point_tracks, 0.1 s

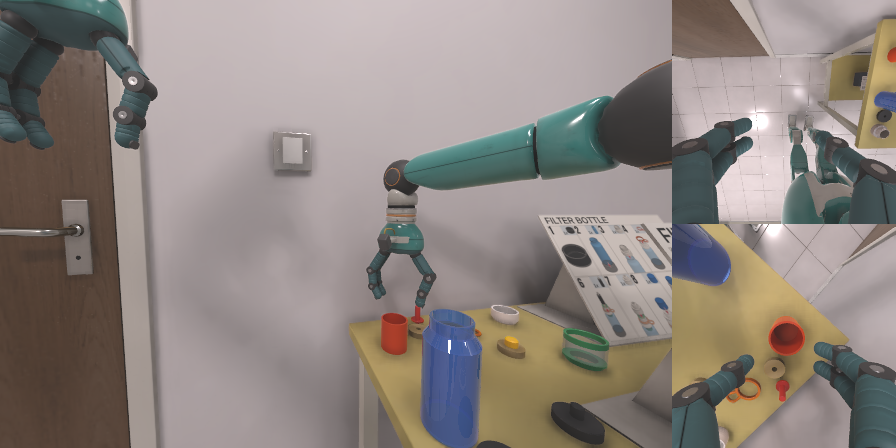R 129 144 457, -1 100 7, -82 -4 58, 65, tips 0 -42 145, 12 41 147, -12 41 147. L -256 -92 222, 0 100 6, 99 0 13, 69, tips 0 44 146, 12 -42 147, -12 -42 147. Base. Camera 282, 0 -100 -7
0: (399.5, 234.8, 0.450)
1: (419.6, 298.3, 0.433)
2: (378.6, 288.8, 0.482)
3: (0.000, -0.042, 0.145)
4: (0.012, 0.041, 0.147)
5: (-0.012, 0.041, 0.147)
10: (68.1, 1.3, 0.214)
11: (126.4, 132.0, 0.228)
12: (23.7, 127.3, 0.216)
13: (0.000, 0.044, 0.146)
14: (0.012, -0.042, 0.147)
15: (-0.012, -0.042, 0.147)
base: (0.000, 0.000, 0.000)

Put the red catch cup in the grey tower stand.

0: (398.2, 237.4, 0.449)
1: (418.3, 301.0, 0.432)
2: (377.1, 291.2, 0.482)
3: (0.000, -0.042, 0.146)
10: (68.1, 1.6, 0.214)
11: (126.8, 132.1, 0.228)
12: (23.3, 127.5, 0.216)
13: (0.000, 0.044, 0.145)
14: (0.012, -0.043, 0.147)
15: (-0.012, -0.043, 0.147)
